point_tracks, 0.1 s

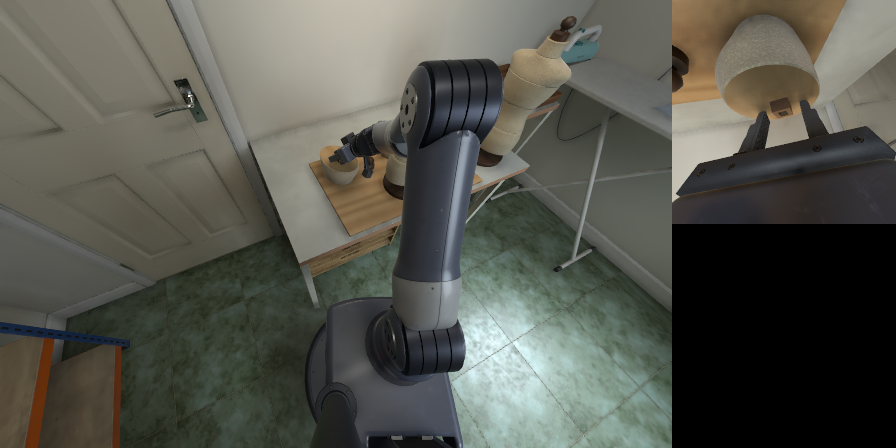R 7 -240 809, -50 -5 87, -72 59 -37, 46. Base. Camera 664, 0 -53 -85
0: (356.9, 145.9, 0.705)
1: (343.7, 149.4, 0.821)
2: (330.1, 158.6, 0.796)
base: (0.000, 0.000, 0.000)

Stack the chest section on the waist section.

0: (357.1, 145.9, 0.705)
1: (339.8, 152.1, 0.814)
2: (334.4, 155.7, 0.804)
